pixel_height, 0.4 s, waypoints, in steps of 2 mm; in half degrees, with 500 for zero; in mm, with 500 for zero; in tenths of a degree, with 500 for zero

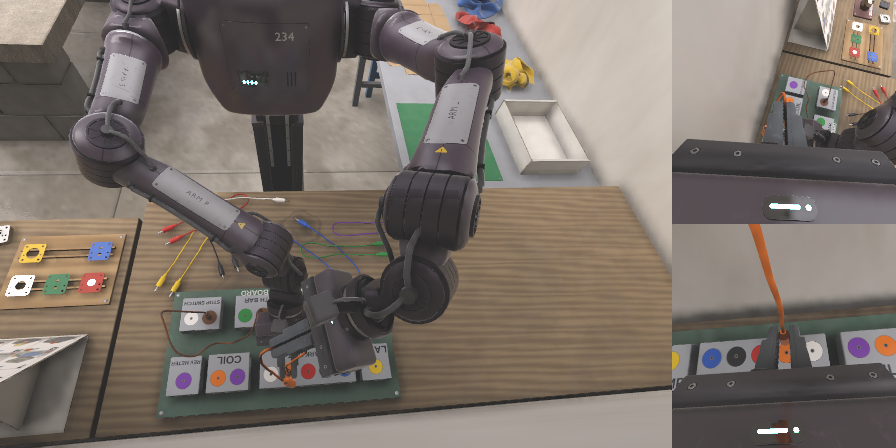R -30 749 87, 6 68 -73, -100 1 -8, 12. L -29 472 84, -69 70 -18, -25 0 97, 2. Base. Camera 1722, 8 87 49, 100 -9 0

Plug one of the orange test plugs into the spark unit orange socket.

R288370486500500500488 L282345625500500500498 B500500500
